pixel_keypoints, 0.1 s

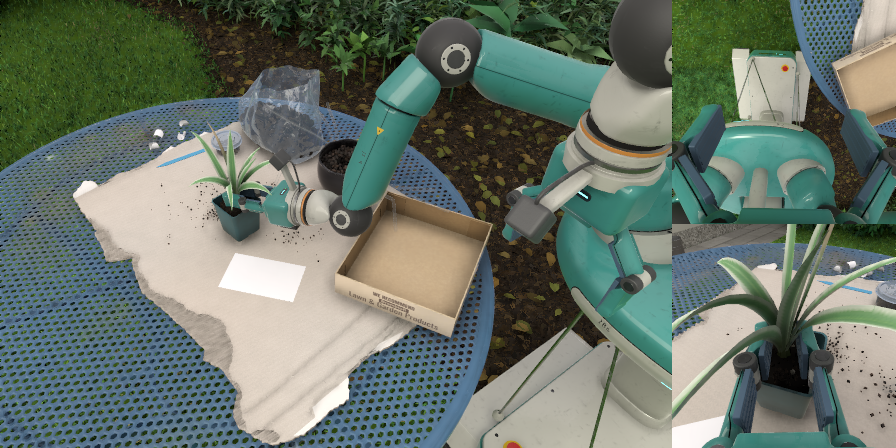R -182 -54 943, -88 -17 43, 43 -64 63, 21. L 209 43 484, 0 70 71, -56 -59 58, 96. Camera 729, 1 -70 -71

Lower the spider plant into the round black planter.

R456468500395463502406445498 L767418500
